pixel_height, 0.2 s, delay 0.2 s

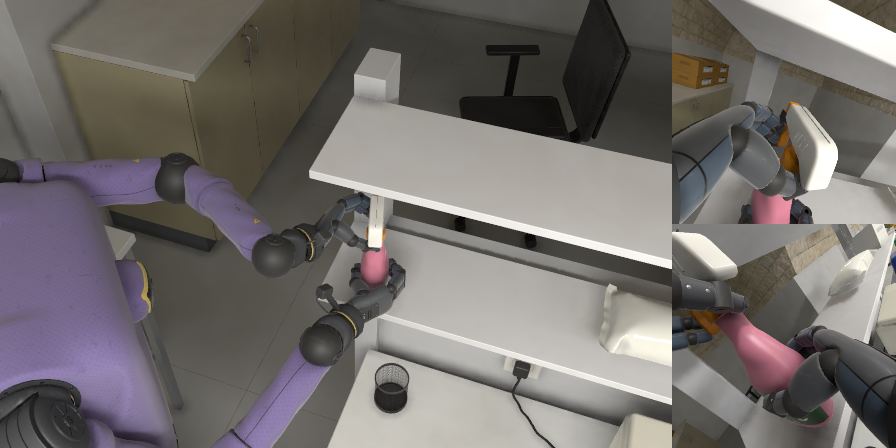R 51 1052 869, -1 16 99, 100 0 1, 45, tips 16 11 106, 26 71 107, 7 71 107. L 45 948 877, 89 45 7, 0 15 -99, 59, tips 16 -3 105, 26 -78 107, 7 -78 107. Camera 1143, -1 73 68, 100 2 0

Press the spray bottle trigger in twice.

R374267093500500500485t504528494i500480495m500488498 L371228193500500500456t503470496i500522496m500511499
